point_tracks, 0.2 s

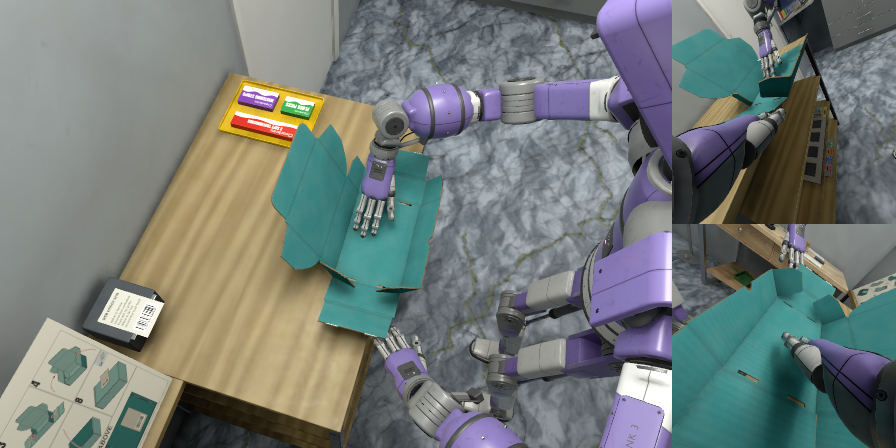R 113 -61 1310, 9 35 93, -35 89 -30, 30, tips 55 104 75, 27 143 97, 4 155 100, -18 145 98. L 144 313 1099, 3 50 87, 37 80 -47, 29, tips 55 -104 74, 27 -144 97, 6 -152 103, -17 -145 97. Base. Camera 1994, -2 -47 -88
0: (380.8, 176.8, 1.198)
1: (384.9, 188.9, 1.318)
2: (378.3, 206.9, 1.303)
3: (0.055, 0.104, 0.075)
4: (0.027, 0.143, 0.097)
5: (0.004, 0.155, 0.100)
6: (-0.018, 0.145, 0.098)
10: (411.6, 360.5, 0.995)
11: (411.0, 387.9, 1.087)
12: (400.7, 365.6, 1.110)
13: (0.055, -0.104, 0.074)
14: (0.027, -0.144, 0.097)
15: (0.006, -0.152, 0.103)
16: (-0.017, -0.145, 0.097)
base: (0.000, 0.000, 0.000)

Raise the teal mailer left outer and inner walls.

0: (380.3, 181.2, 1.209)
1: (385.4, 192.2, 1.327)
2: (380.8, 205.1, 1.319)
5: (0.003, 0.131, 0.121)
10: (409.1, 347.3, 0.983)
11: (408.2, 375.6, 1.077)
12: (399.2, 353.1, 1.099)
15: (0.004, -0.153, 0.103)
